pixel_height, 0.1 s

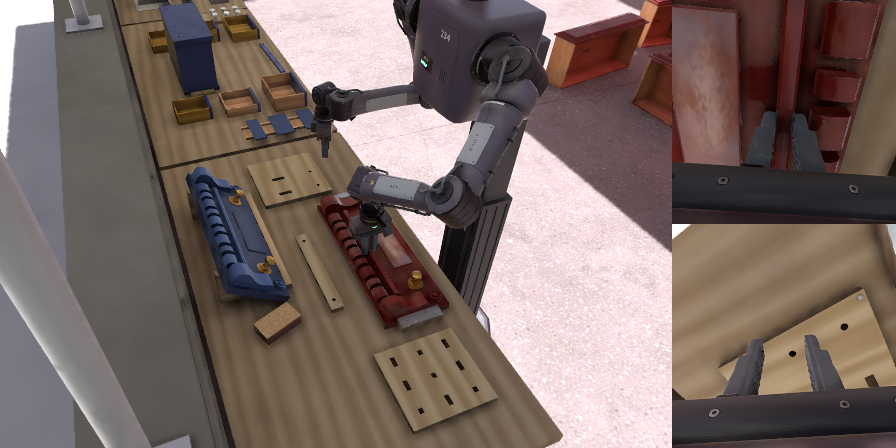R -25 1033 1476, 0 100 0, -7 0 -100, 37. L 106 1098 1078, 0 100 0, -93 0 -37, 15. Base. Camera 1137, 1 68 73, 100 -1 0

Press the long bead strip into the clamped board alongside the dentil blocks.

R324149104 L368248037500500500485 B500500500
